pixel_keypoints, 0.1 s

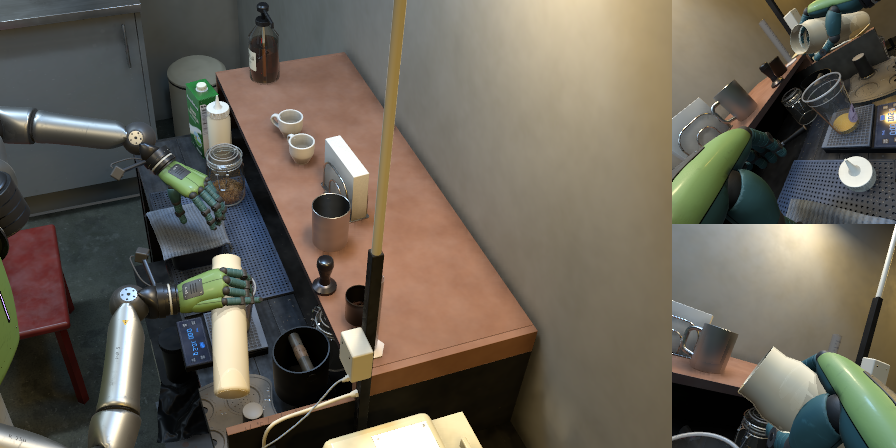R -178 128 1596, 67 22 71, 71 -47 -53, 13, tips 17 24 121, 22 58 121, 4 47 123, -12 50 119, -28 88 110. L -307 -7 1827, 25 82 51, -81 -11 57, 82, tips 15 2 125, 21 -95 126, 4 -95 125, -13 -95 122, -27 -95 107. Camera 2243, 3 -74 -67

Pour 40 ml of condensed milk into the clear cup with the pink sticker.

R360582499405598497412592501t506553472i497479491m502485491r500498499l500500500 L344425500347490499378498501t500501500i500499500m500500500r500500500l500498499
